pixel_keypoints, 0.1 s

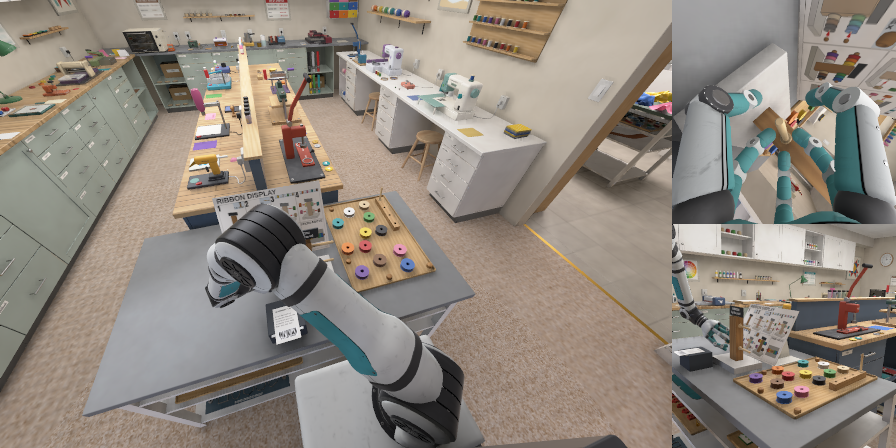R -194 170 879, 48 -7 87, 64 -65 -40, 62, tips 0 -53 147, 50 -17 147, 11 15 147, -26 36 147, -18 -6 147. Base. Camera 843, 0 -70 -71

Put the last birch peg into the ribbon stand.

R417582482438576482449561487t500500500i500500500m500500500r500500500l500500500 B500500500
